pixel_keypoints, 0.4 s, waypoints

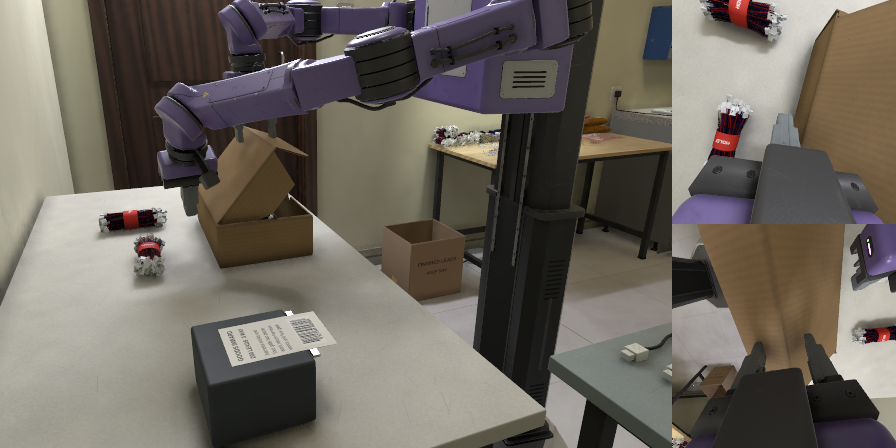R -162 -183 1033, 6 93 35, -92 19 -35, 57. L -278 -33 975, -16 72 68, 89 -19 41, 0. Base. Camera 379, 0 -94 -33

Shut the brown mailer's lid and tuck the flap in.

R436289525444380514411375512 L369410548376481544365483545 B500500500
